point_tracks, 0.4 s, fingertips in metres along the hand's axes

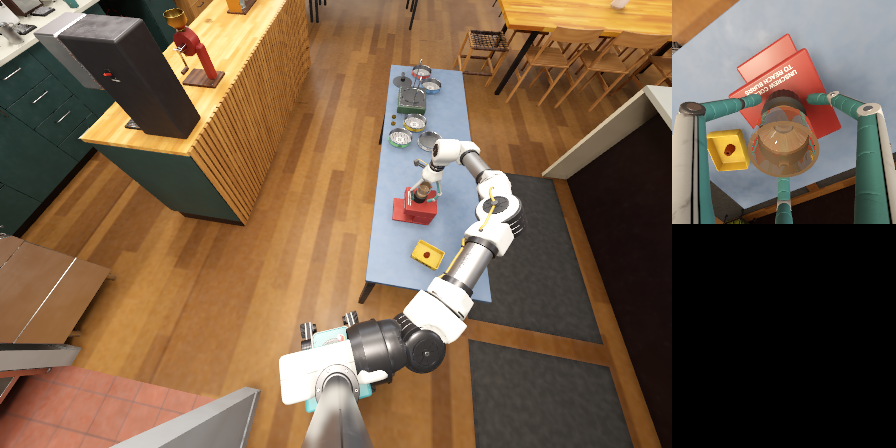R 408 -137 1114, 1 47 89, 94 -30 15, 72, tips 0 -42 199, 37 21 200, -37 21 200. Base. Camera 1086, -1 -46 -89
0: (428.3, 178.7, 1.008)
1: (411.1, 197.3, 1.107)
2: (428.0, 191.8, 1.121)
3 thumb: (0.000, -0.042, 0.199)
4 index: (0.037, 0.021, 0.200)
5 middle: (-0.037, 0.021, 0.200)
base: (0.000, 0.000, 0.000)

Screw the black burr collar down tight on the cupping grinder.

0: (428.2, 178.7, 1.008)
1: (415.2, 201.1, 1.097)
2: (424.0, 188.3, 1.131)
3 thumb: (0.000, -0.041, 0.199)
5 middle: (-0.037, 0.022, 0.200)
